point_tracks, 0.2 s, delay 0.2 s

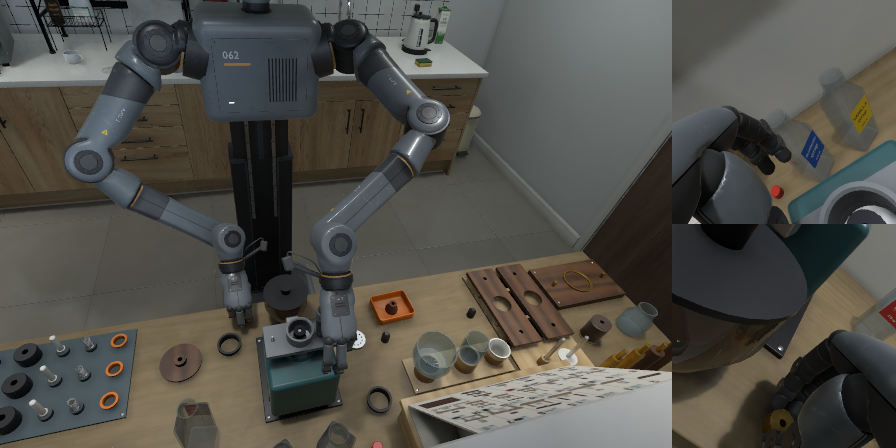R -248 245 1029, -8 73 68, 26 67 -69, 17, tips 17 29 123, 25 62 125, 6 63 125, -13 42 57. L -21 249 762, -15 74 65, -26 -67 70, 62, tips 19 -11 124, 27 -90 125, 6 -90 125, -13 -40 66. Base. Camera 915, 8 -73 -68
0: (240.1, 285.7, 0.948)
1: (243.4, 307.2, 1.042)
2: (244.7, 318.6, 1.016)
3: (0.017, 0.029, 0.123)
4: (0.025, 0.062, 0.125)
5: (0.006, 0.063, 0.125)
6: (-0.013, 0.042, 0.057)
10: (333.8, 311.2, 0.684)
11: (320.0, 328.8, 0.790)
12: (329.9, 365.3, 0.733)
13: (0.019, -0.011, 0.124)
14: (0.027, -0.090, 0.125)
15: (0.006, -0.090, 0.125)
16: (-0.013, -0.040, 0.066)
base: (0.000, 0.000, 0.000)

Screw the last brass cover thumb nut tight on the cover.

0: (240.5, 285.5, 0.948)
1: (244.0, 309.3, 1.038)
2: (244.7, 316.1, 1.022)
3: (0.018, 0.039, 0.121)
4: (0.025, 0.058, 0.124)
5: (0.006, 0.059, 0.123)
10: (339.1, 304.5, 0.697)
11: (324.2, 320.1, 0.808)
12: (336.0, 361.0, 0.742)
13: (0.018, 0.002, 0.123)
14: (0.027, -0.090, 0.124)
16: (-0.013, -0.040, 0.067)
base: (0.000, 0.000, -0.001)
